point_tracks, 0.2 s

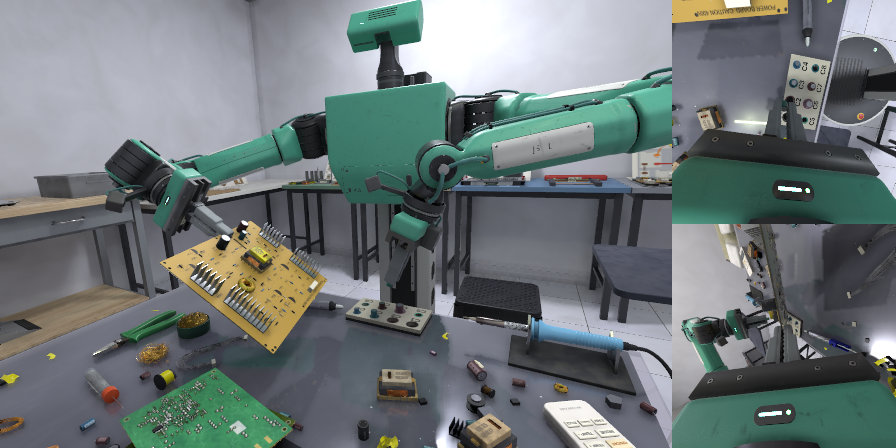R -195 18 587, 80 59 -10, -53 77 35, 2. L 103 92 605, -28 89 36, 50 -18 85, 8. Base. Camera 333, -5 -98 -21
0: (170.8, 192.9, 0.599)
1: (225.4, 228.4, 0.583)
2: (220.0, 238.2, 0.591)
10: (417.4, 213.8, 0.563)
11: (395.3, 271.8, 0.617)
12: (389.7, 276.6, 0.593)
base: (0.000, 0.000, 0.000)

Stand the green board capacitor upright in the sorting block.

0: (170.6, 192.9, 0.599)
1: (225.0, 228.4, 0.584)
2: (220.3, 237.3, 0.591)
10: (432.5, 226.2, 0.586)
11: (412.1, 282.1, 0.638)
12: (408.7, 286.0, 0.621)
